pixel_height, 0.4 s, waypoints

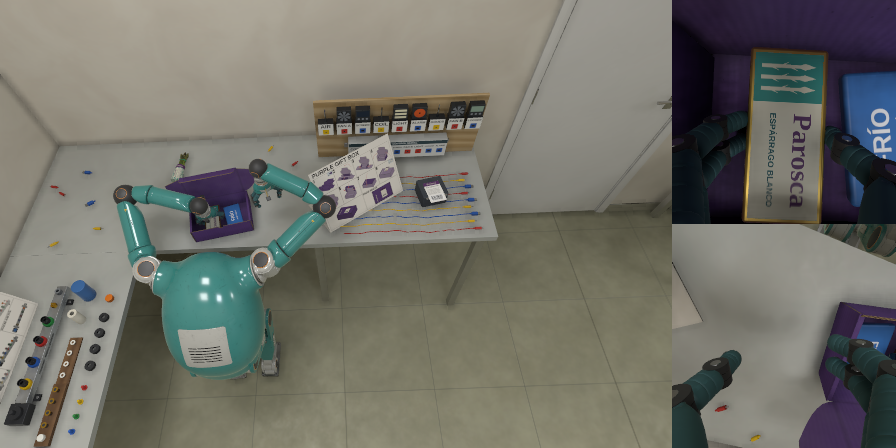R -346 1477 1109, 0 99 10, -92 4 -39, 79, tips 0 -49 145, 12 47 147, -12 47 147. L -634 1618 1107, -9 93 35, 97 0 22, 66, tips 0 43 146, 12 -40 147, -12 -39 147. Base. Camera 1646, -3 83 55, 100 4 0

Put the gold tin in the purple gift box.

R268198169500500500501t500500500i500500500m500501500 L211218025500500500485t500486498i500511499m500511499 B500500500
